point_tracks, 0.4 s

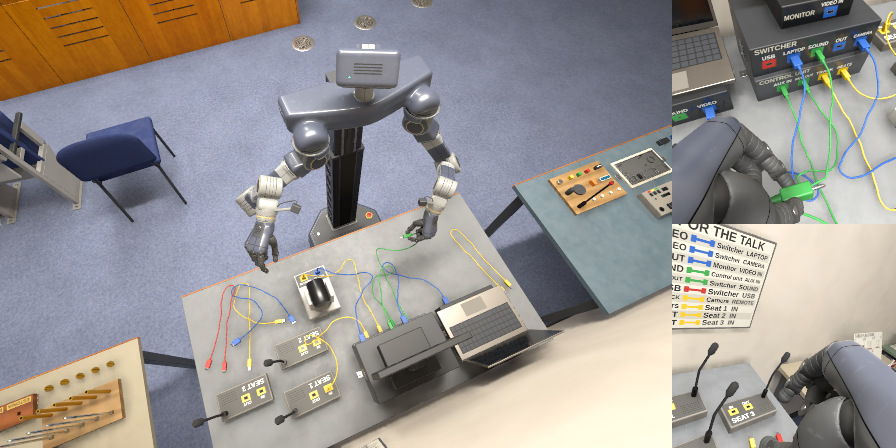R -202 124 1049, 15 78 61, -44 61 -66, 20, tips 15 23 124, 15 71 125, 7 43 74, -10 40 66, -21 39 60. L 288 42 1327, -58 30 76, -31 -94 13, 1, tips 16 -36 124, 16 -59 125, 6 -45 63, -10 -43 56, -22 -41 51. Base. Camera 1477, 0 -43 -90
0: (258.5, 233.7, 0.976)
1: (273.2, 258.7, 1.062)
2: (265.9, 267.5, 1.036)
3: (0.015, 0.023, 0.124)
4: (0.015, 0.071, 0.125)
5: (0.007, 0.043, 0.074)
6: (-0.010, 0.040, 0.066)
7: (-0.021, 0.039, 0.060)
10: (433.2, 224.8, 1.236)
11: (407.7, 231.3, 1.328)
12: (409.5, 236.4, 1.325)
13: (0.016, -0.036, 0.124)
14: (0.016, -0.059, 0.125)
15: (0.006, -0.045, 0.063)
16: (-0.010, -0.043, 0.056)
17: (-0.022, -0.041, 0.051)
base: (0.000, 0.000, 0.000)

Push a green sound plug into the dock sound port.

3: (0.014, 0.023, 0.124)
5: (0.006, 0.044, 0.074)
6: (-0.010, 0.041, 0.066)
10: (438.8, 219.7, 1.241)
11: (415.4, 235.4, 1.321)
12: (419.1, 239.0, 1.320)
13: (0.017, -0.044, 0.122)
14: (0.017, -0.051, 0.123)
16: (-0.011, -0.042, 0.056)
